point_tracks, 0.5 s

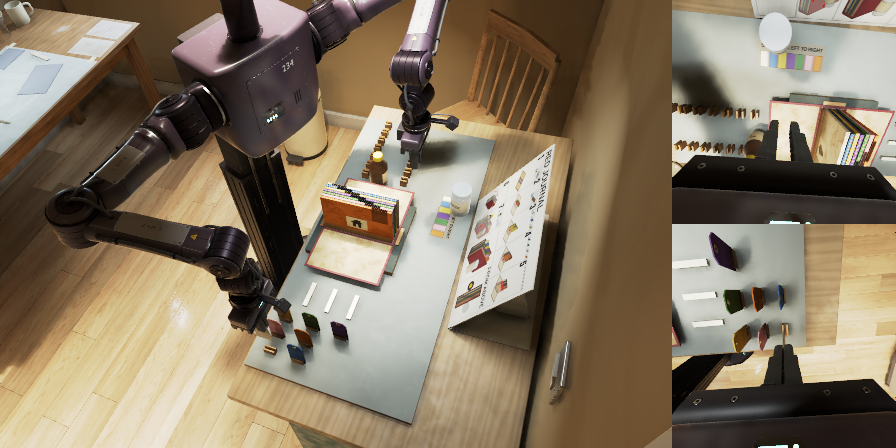R -164 225 1153, 11 61 78, -36 76 -54, 1. L 207 -164 1352, 11 61 78, -37 76 -54, 14. Base. Camera 1185, -10 -61 -79
0: (248.1, 296.8, 1.060)
1: (263.3, 319.9, 1.159)
2: (259.2, 328.0, 1.148)
10: (415.2, 125.4, 1.258)
11: (412.6, 164.8, 1.343)
12: (416.3, 155.8, 1.361)
base: (0.000, 0.000, 0.000)

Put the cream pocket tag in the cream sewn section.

0: (241.9, 272.9, 1.004)
1: (258.2, 299.2, 1.104)
2: (254.0, 307.2, 1.093)
10: (415.2, 125.6, 1.258)
11: (412.7, 165.0, 1.343)
12: (416.3, 156.0, 1.361)
